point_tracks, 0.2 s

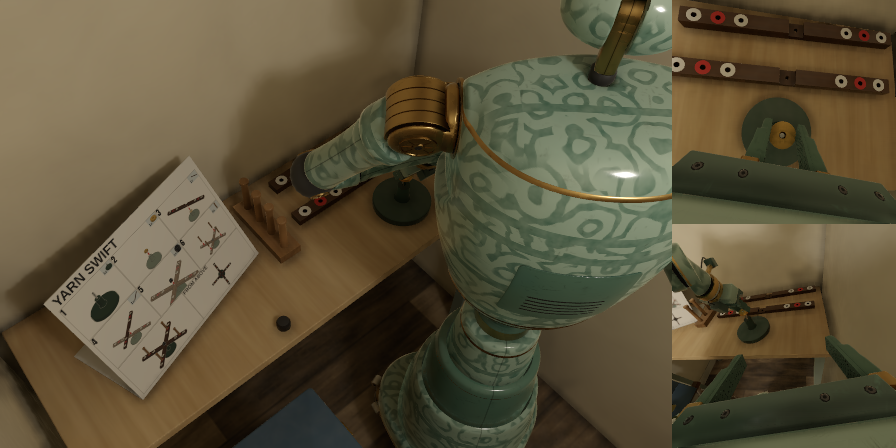R 490 -137 1400, -68 -14 72, 62 -62 47, 110. L 166 -128 1526, -24 19 95, 85 -42 31, 33. Base. Camera 1261, 0 -60 -80
0: (610.0, 165.3, 1.314)
1: (542.4, 178.6, 1.370)
2: (569.4, 144.8, 1.431)
10: (422.6, 155.3, 1.412)
11: (412.8, 165.7, 1.534)
12: (394.9, 174.3, 1.518)
base: (0.000, 0.000, 0.000)

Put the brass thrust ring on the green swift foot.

0: (610.0, 165.3, 1.314)
1: (542.4, 178.6, 1.369)
2: (569.3, 144.8, 1.431)
10: (422.1, 158.1, 1.418)
11: (410.8, 169.1, 1.538)
12: (396.3, 176.1, 1.525)
